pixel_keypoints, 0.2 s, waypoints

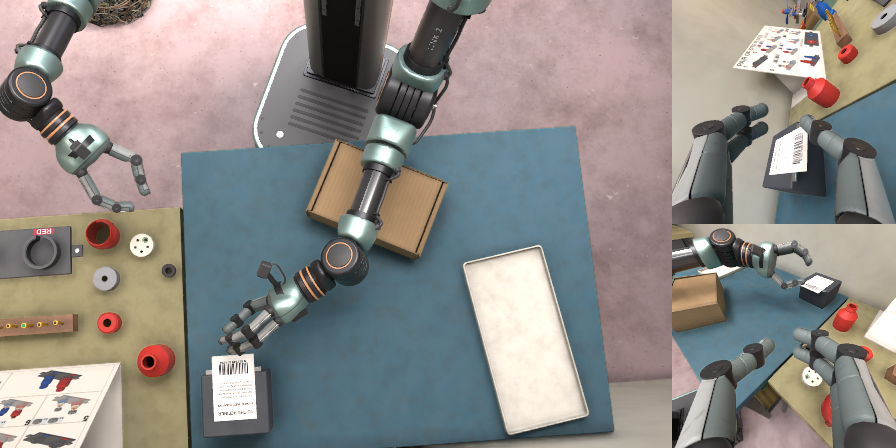R -349 -48 1147, 65 68 35, -67 72 -17, 20, tips 0 -19 146, 12 18 147, -12 18 146. L -181 191 1145, -84 54 6, -15 -35 92, 35, tips 0 26 145, 12 -25 147, -12 -25 146. Base. Camera 2161, 0 -15 -99

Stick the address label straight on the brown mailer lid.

R243386502306447502288474501t500500500i500499501m500500500 L452611501394655502394679502t500499500i500500500m500500500
